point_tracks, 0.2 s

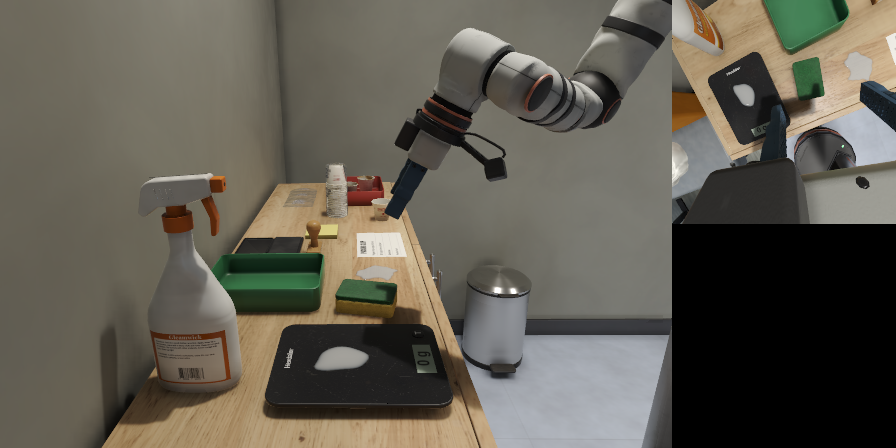R 83 -23 616, -41 82 40, 20 -35 91, 86. Camera 372, -3 -95 -32
0: (438.0, 128.4, 0.567)
1: (391.3, 219.4, 0.567)
2: (397.2, 195.1, 0.664)

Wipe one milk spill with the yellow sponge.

0: (435.4, 124.4, 0.582)
1: (383.5, 209.5, 0.582)
2: (394.0, 189.3, 0.679)
